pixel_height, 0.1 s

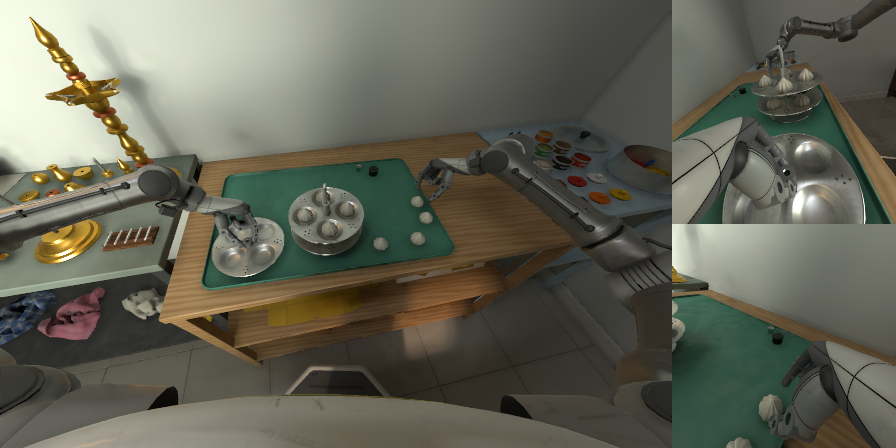R 278 481 525, -37 91 -16, -39 0 92, 27, tips 14 21 134, 16 80 135, 7 47 80, -11 44 72. L -244 502 353, 21 91 -35, -86 0 -51, 8, tips 16 -34 134, 16 -69 135, 7 -47 72, -11 -44 64. Camera 538, 0 77 63, 100 0 0

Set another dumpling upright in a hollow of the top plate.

R423191056500500500501t500500500i500500500m500500500r500500499 L243236049500500500492t500494499i501506499m500499498r500499499
